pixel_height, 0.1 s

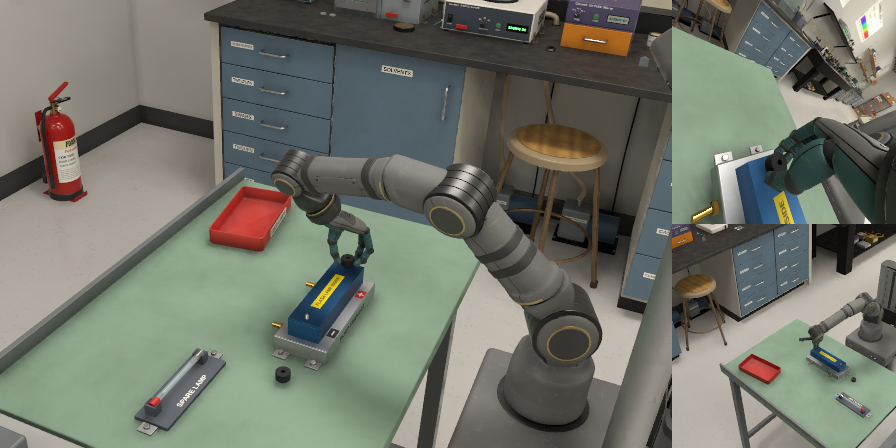R 61 758 1181, 0 100 0, 98 0 18, 21, tips 12 21 104, 18 54 106, 3 53 105. Base. Camera 842, 3 50 86, 100 -5 0

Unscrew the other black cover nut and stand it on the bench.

R348258084500500500496t501503500i499497498m500496500 B500500500
